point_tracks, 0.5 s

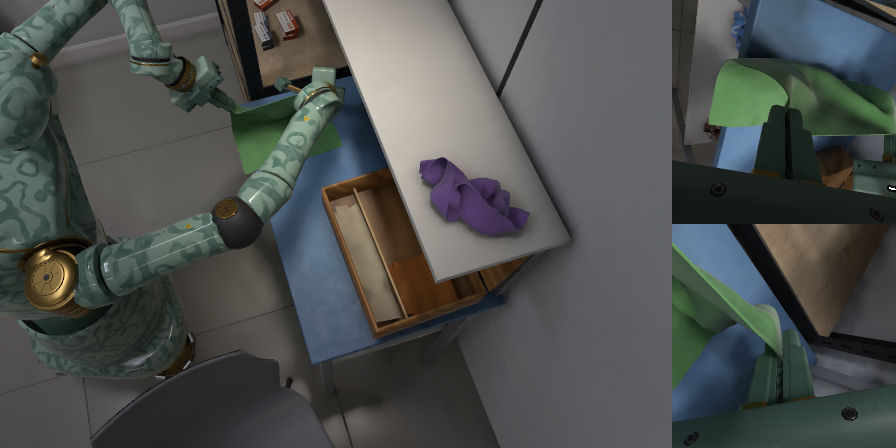R -20 -314 1257, 7 -40 91, 7 -91 -41, 2. L -239 -266 1227, 56 26 79, 76 -55 -35, 2. Base. Camera 1144, 0 -40 -92
0: (321.2, 95.3, 1.148)
1: (325.9, 90.0, 1.261)
2: (326.5, 80.3, 1.253)
10: (185.7, 78.1, 1.132)
11: (230.6, 100.2, 1.223)
12: (223.9, 106.3, 1.231)
base: (0.000, 0.000, 0.000)

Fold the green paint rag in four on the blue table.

0: (326.5, 106.5, 1.171)
1: (328.5, 105.7, 1.288)
2: (328.9, 96.6, 1.282)
10: (194.7, 100.2, 1.158)
11: (236.6, 120.2, 1.252)
12: (230.1, 125.4, 1.260)
